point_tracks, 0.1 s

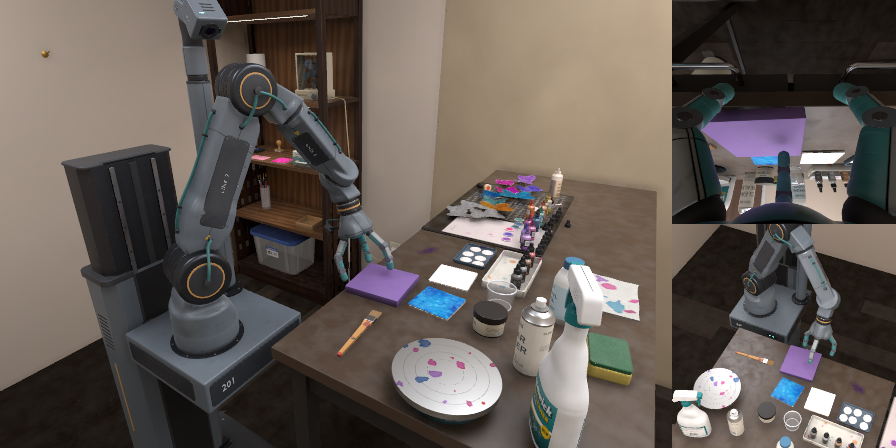R 82 110 1093, 30 94 18, 88 -34 33, 120, tips 0 -69 147, 59 34 147, -59 34 147. Camera 545, -2 -92 -39
0: (352.9, 221.9, 1.071)
1: (342.8, 275.2, 1.070)
2: (388.7, 255.0, 1.116)
3: (0.000, -0.069, 0.147)
4: (0.059, 0.034, 0.147)
5: (-0.059, 0.034, 0.147)

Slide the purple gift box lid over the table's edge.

0: (346.0, 225.6, 1.049)
1: (335.3, 279.8, 1.048)
2: (382.5, 259.5, 1.094)
